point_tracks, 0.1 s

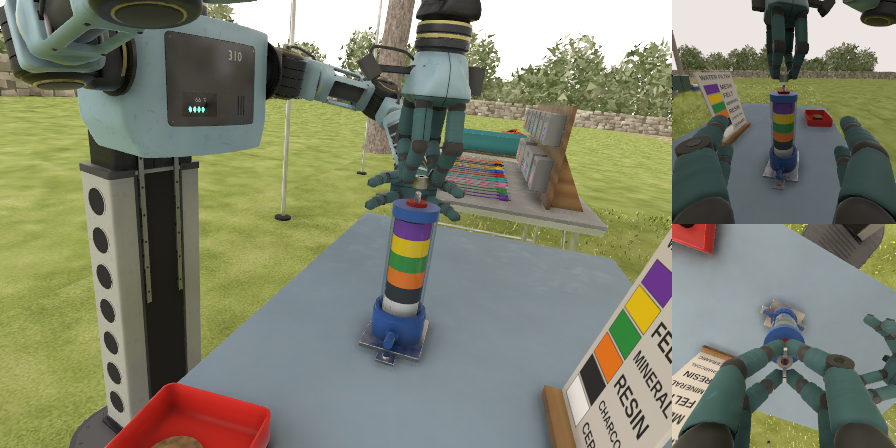R 105 -64 492, -9 94 32, -9 -33 94, 0, tips 18 -5 131, 19 9 131, -19 7 131, -19 -7 131. L 123 -40 641, -19 30 -94, -98 -14 15, 112, tips 19 66 131, 19 -66 131, -19 -66 131, -19 66 131. Base. Camera 320, 9 -94 -32
0: (437.5, 65.2, 0.454)
1: (423.5, 172.1, 0.482)
2: (418.8, 168.7, 0.501)
3: (0.018, -0.005, 0.131)
4: (0.019, 0.009, 0.131)
5: (-0.019, 0.007, 0.131)
6: (-0.019, -0.007, 0.131)
10: (413.0, 182.1, 0.753)
11: (371.5, 192.2, 0.650)
12: (455.0, 203.3, 0.631)
13: (0.019, 0.066, 0.131)
14: (0.019, -0.066, 0.131)
15: (-0.019, -0.066, 0.131)
16: (-0.019, 0.066, 0.131)
base: (0.000, 0.000, 0.000)

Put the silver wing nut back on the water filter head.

0: (437.2, 68.1, 0.454)
1: (423.2, 174.8, 0.483)
2: (418.4, 171.3, 0.501)
3: (0.018, 0.010, 0.123)
4: (0.019, -0.015, 0.118)
5: (-0.019, -0.015, 0.118)
6: (-0.019, 0.015, 0.118)
10: (413.1, 182.1, 0.753)
11: (371.5, 192.2, 0.651)
12: (455.0, 203.3, 0.631)
13: (0.019, 0.065, 0.131)
base: (0.000, 0.000, -0.001)
